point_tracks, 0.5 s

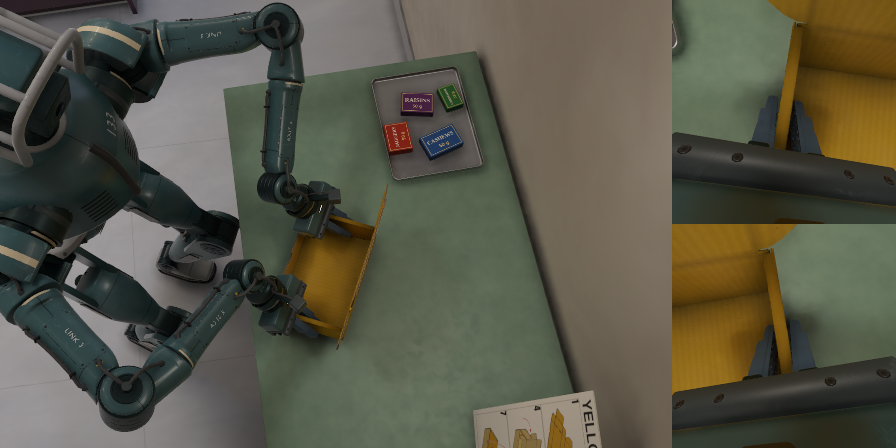R -47 209 1401, 59 54 60, -29 84 -47, 15. L 21 7 1481, 65 37 66, -32 93 -20, 16. Base. Camera 2215, -2 -37 -93
0: (273.8, 297.9, 1.329)
1: (314.6, 318.4, 1.409)
2: (309.3, 334.0, 1.393)
10: (306.9, 204.4, 1.401)
11: (342.2, 233.9, 1.477)
12: (347.6, 218.2, 1.485)
base: (0.000, 0.000, 0.000)

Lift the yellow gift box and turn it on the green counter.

0: (273.7, 299.4, 1.339)
1: (313.9, 320.8, 1.418)
2: (309.0, 335.2, 1.402)
10: (306.9, 207.4, 1.410)
11: (342.5, 235.0, 1.487)
12: (347.2, 221.1, 1.493)
